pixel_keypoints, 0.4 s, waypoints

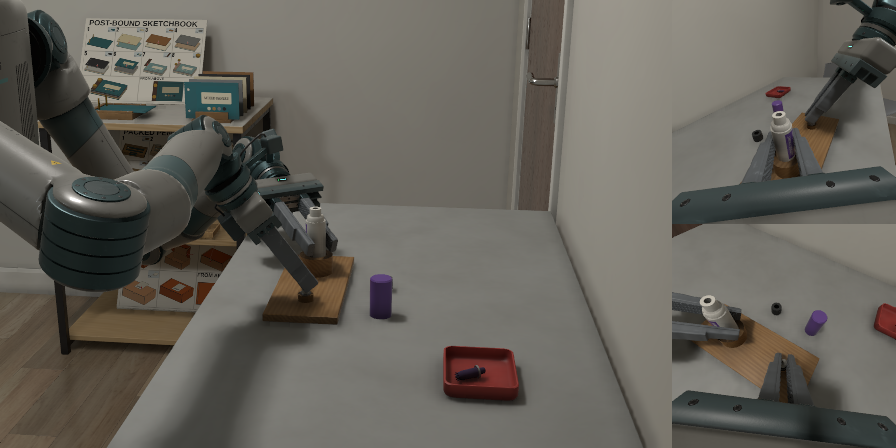R -46 83 1339, 55 73 41, 30 29 -91, 10. L -26 32 1436, 46 58 -68, -87 15 -46, 30. Base. Camera 1312, 0 -95 -31

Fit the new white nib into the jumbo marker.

R424439499468525497471531504 L451467500478531505488528496 B500500500
